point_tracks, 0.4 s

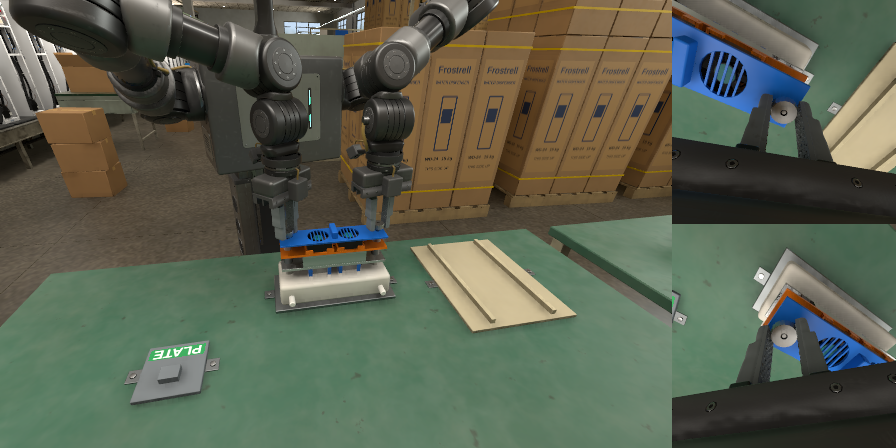R -98 12 616, -2 88 48, 53 -40 75, 25. L 88 -2 651, -2 88 48, 90 -19 38, 25. Base. Camera 472, 2 -88 -48
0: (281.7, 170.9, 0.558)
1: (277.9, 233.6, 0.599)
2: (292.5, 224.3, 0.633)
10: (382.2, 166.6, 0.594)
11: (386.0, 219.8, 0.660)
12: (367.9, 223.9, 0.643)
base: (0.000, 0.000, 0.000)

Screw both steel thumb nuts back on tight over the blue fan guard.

0: (282.0, 172.8, 0.559)
1: (280.7, 230.4, 0.617)
2: (290.8, 230.5, 0.617)
10: (382.5, 167.7, 0.595)
11: (381.5, 224.1, 0.648)
12: (372.8, 221.5, 0.657)
